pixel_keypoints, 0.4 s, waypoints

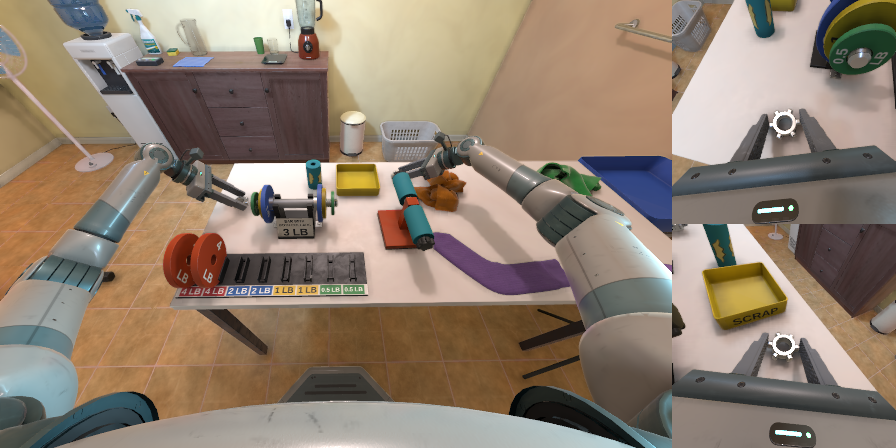R 247 -196 879, -65 10 75, 53 -65 54, 57. L -331 -84 784, 58 34 74, 34 72 -60, 57. Base. Camera 577, 0 -64 -77

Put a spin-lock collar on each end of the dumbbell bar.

R596402467562423474568410468 L364429465401464473399445466 B500500500
